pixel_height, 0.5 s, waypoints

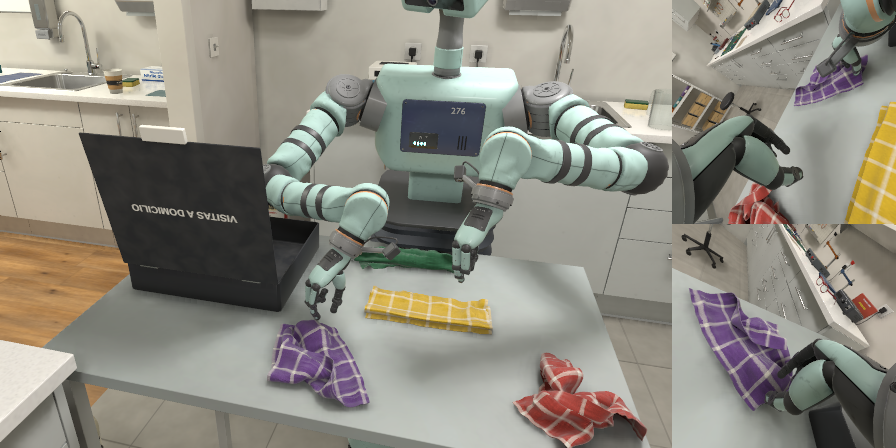R -15 544 773, 1 100 0, -83 1 -56, 12, tips 13 22 104, 13 57 105, 5 37 62. L 221 436 739, 8 99 11, 59 -14 79, 13, tips 12 -22 105, 13 -57 105, 5 -37 62. Base. Camera 598, 0 43 90, 100 -1 0

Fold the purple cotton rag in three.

R325326020499501501501t500501500i500500500m500500499 L465270162500500500501t500500500i500500500m500500500 B500500500
